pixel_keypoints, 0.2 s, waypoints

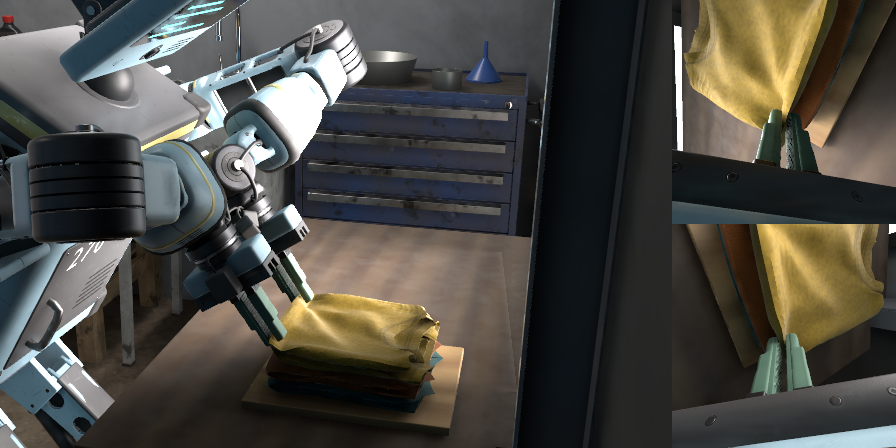R -83 142 1076, 53 82 21, 83 -44 -35, 7. L -51 104 1191, 51 84 15, -84 45 31, 7. Base. Camera 575, 1 -95 -32

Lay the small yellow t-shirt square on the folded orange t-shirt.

R386560502427676503441667505 L422511502457621503470611504 B500500500
